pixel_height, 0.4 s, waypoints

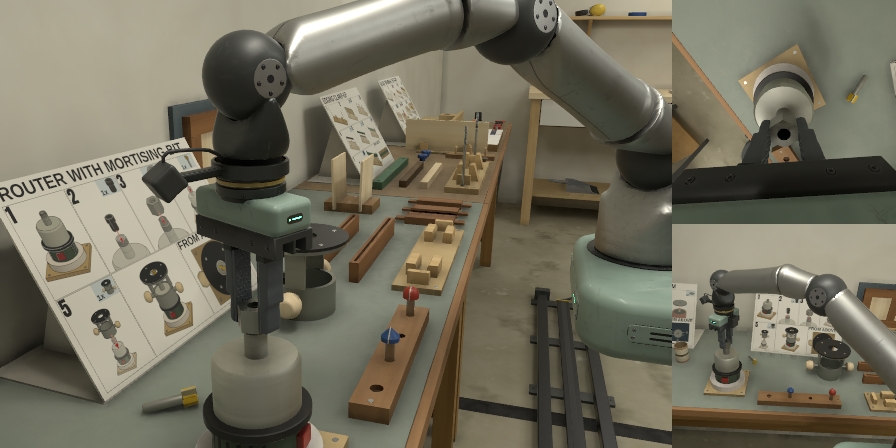R -77 256 557, 0 100 0, -75 -1 66, 30. Camera 440, 0 29 96, 100 0 0

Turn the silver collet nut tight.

R254312184500501500512
